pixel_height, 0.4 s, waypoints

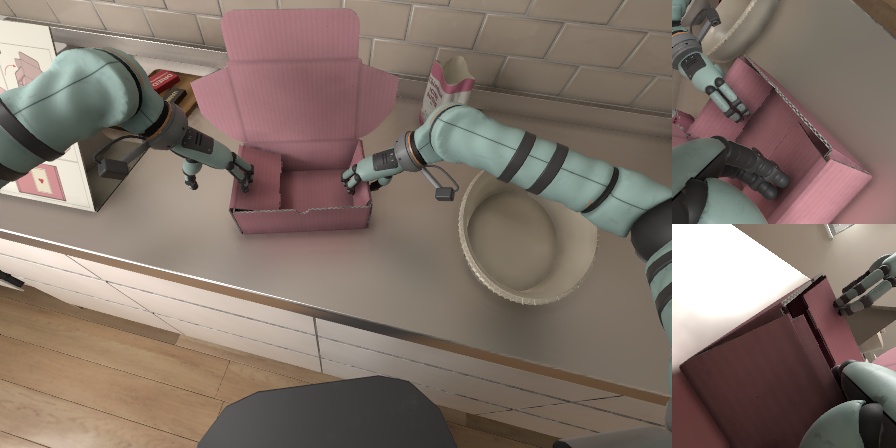R 59 456 391, -14 95 27, -99 -12 -8, 16, tips 13 31 102, 18 59 105, 3 59 105. L -190 394 344, -17 98 12, -98 -15 -13, 68, tips 13 0 105, 18 -80 105, 3 -80 105. Base. Head -7 50. Camera 484, 1 83 56, 100 -1 0

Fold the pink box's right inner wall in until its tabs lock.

R363187029500500500484t501512496i499485496m500492498 L217185088500500501484t500499500i500506501m500506500 B500500500
